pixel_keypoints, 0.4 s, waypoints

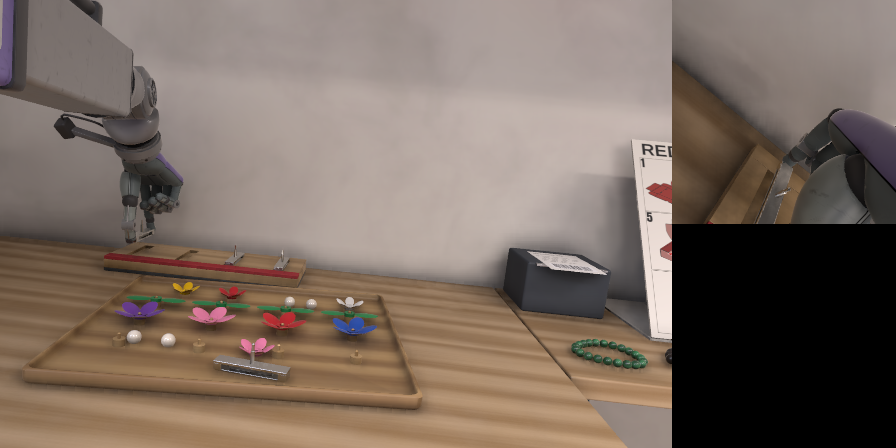R -305 7 832, -9 98 16, 4 -16 99, 40, tips 15 4 122, 15 85 123, 7 33 76, -8 29 69, -17 31 61. Base. Camera 225, 9 -98 -16

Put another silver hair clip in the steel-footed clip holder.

R310397503301514512313507496t500507500i500494501m500500500r500500499l501500501 B500501500
